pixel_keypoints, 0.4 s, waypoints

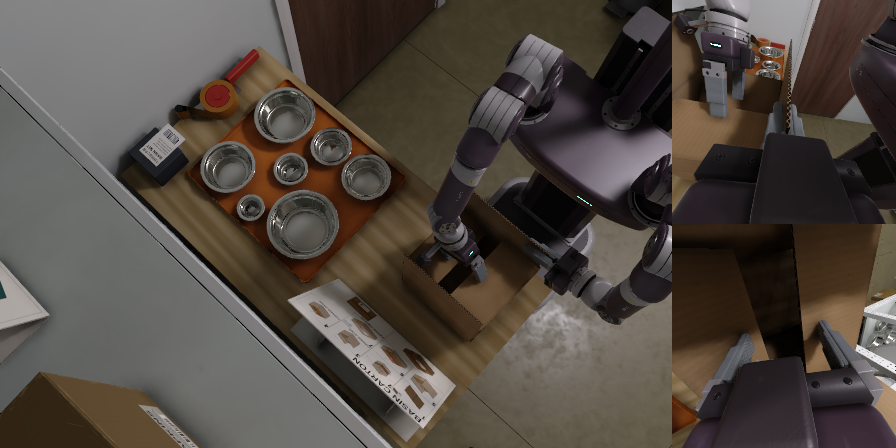R 317 100 1641, 37 53 77, 62 47 -62, 94. L 453 53 1557, -67 -55 50, 70 -70 15, 7. Base. Camera 2649, -7 -30 -95

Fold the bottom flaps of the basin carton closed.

R616522501610541503646579500 L729589500690535498685545501 B500500500
